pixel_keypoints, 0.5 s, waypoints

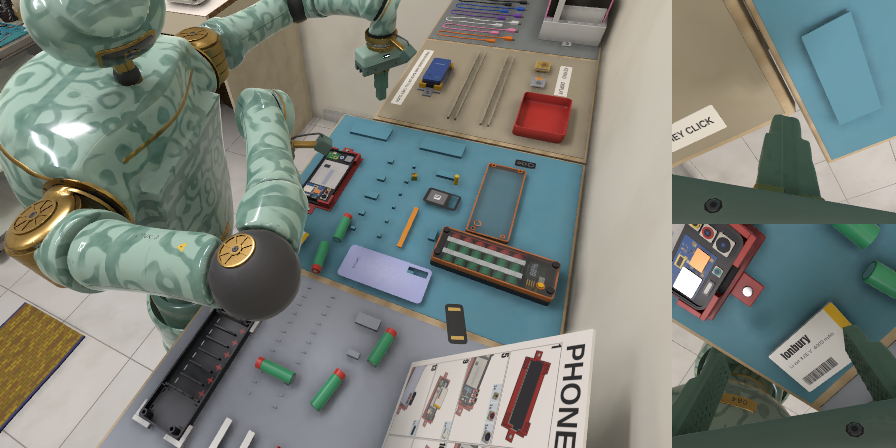R -92 -36 749, 8 61 78, 41 70 -59, 89. L 110 -319 945, 9 62 78, -91 37 -19, 0. Base. Camera 610, -9 -63 -77

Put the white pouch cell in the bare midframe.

R421438466415487458458522483 L544233500540307500547303500 B500500500
